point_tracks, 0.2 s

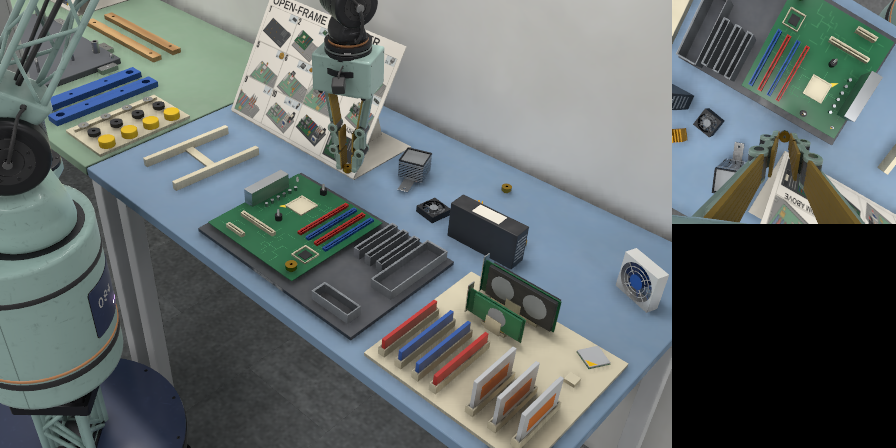R 27 -136 1612, 2 79 61, -92 -23 32, 19. Base. Camera 1744, 1 -79 -61
0: (347.7, 105.1, 1.539)
1: (356.9, 158.6, 1.605)
2: (339.2, 154.8, 1.618)
base: (0.000, 0.000, 0.000)

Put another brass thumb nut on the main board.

0: (322.1, 100.8, 1.551)
1: (327.1, 152.6, 1.623)
2: (317.5, 151.8, 1.625)
